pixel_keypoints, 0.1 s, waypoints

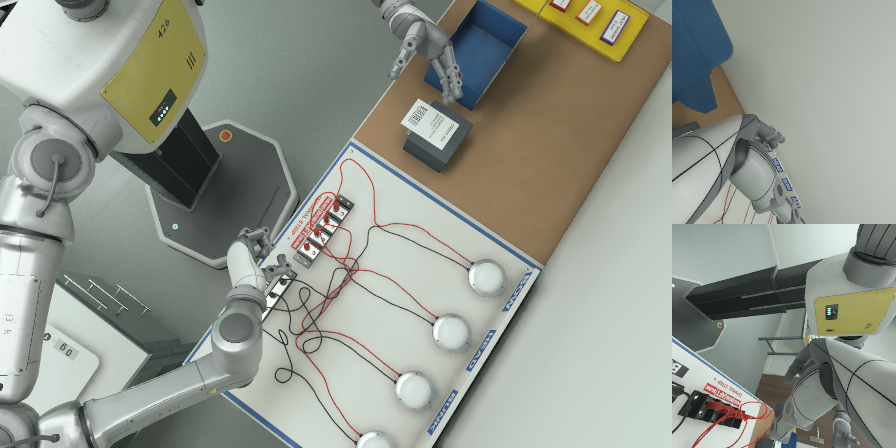R -115 44 902, 54 -28 80, -62 -77 14, 18, tips 16 27 122, 17 75 124, 7 47 80, -11 43 72. L 159 -251 835, -13 95 -29, -92 -23 -32, 104, tips 9 10 133, 25 -112 135, 6 -113 135, -11 -113 131. Base. Camera 1093, 2 -20 -98

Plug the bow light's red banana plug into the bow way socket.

R364584461419571469411548469t500500500m500500500r500500500 L594204500558270500618304500 B500500500
